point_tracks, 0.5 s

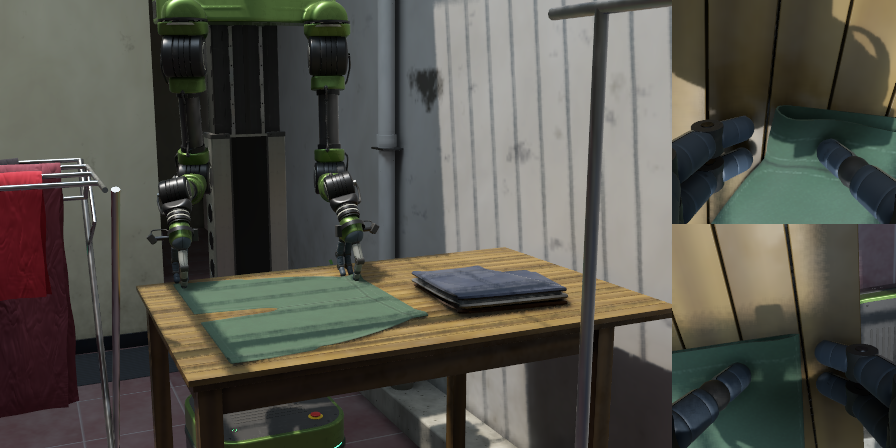R -402 146 2039, 1 98 17, -30 -16 94, 42, tips 0 -31 145, 12 28 146, -12 29 146. L 41 131 2084, 2 98 17, 40 15 -90, 41, tips 0 31 145, 12 -28 147, -12 -28 147. Base. Camera 1328, -1 -98 -18
0: (179.3, 233.8, 2.018)
1: (182.9, 281.6, 2.010)
2: (180.2, 276.1, 2.068)
3: (0.000, -0.031, 0.145)
4: (0.012, 0.028, 0.146)
5: (-0.012, 0.029, 0.146)
10: (349.7, 227.7, 2.063)
11: (355.0, 274.3, 2.056)
12: (345.5, 269.5, 2.111)
13: (0.000, 0.031, 0.145)
14: (0.012, -0.028, 0.147)
15: (-0.012, -0.028, 0.147)
base: (0.000, 0.000, 0.000)

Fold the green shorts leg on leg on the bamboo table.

0: (179.7, 234.9, 2.012)
1: (183.0, 282.1, 2.011)
2: (180.9, 278.0, 2.055)
3: (0.000, -0.022, 0.145)
4: (0.012, 0.021, 0.146)
5: (-0.012, 0.021, 0.146)
10: (350.8, 229.2, 2.057)
11: (354.8, 275.2, 2.059)
12: (347.7, 271.4, 2.100)
13: (0.000, 0.023, 0.145)
14: (0.012, -0.018, 0.147)
15: (-0.012, -0.018, 0.147)
